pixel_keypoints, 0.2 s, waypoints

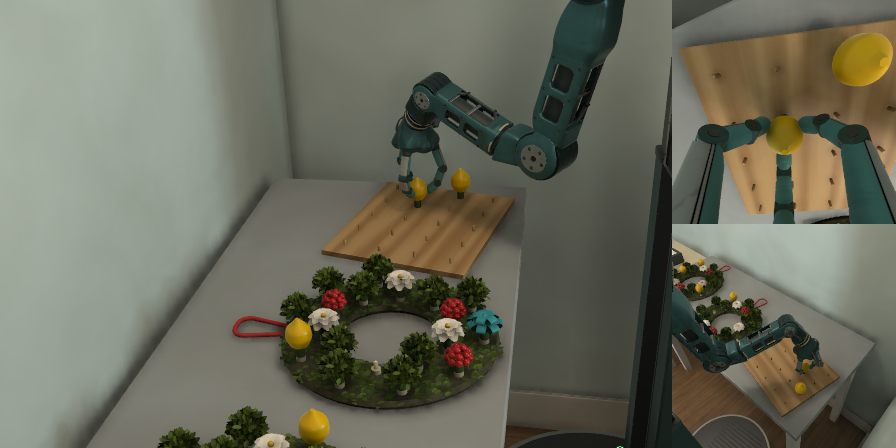R 174 -80 1868, 7 89 45, 46 37 -80, 36, tips 0 -26 152, 24 14 152, -22 13 152. Base. Camera 1695, -7 -89 -45

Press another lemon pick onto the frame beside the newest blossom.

R578353495574426492584436498t500515494i482490491m519489491 B500500500
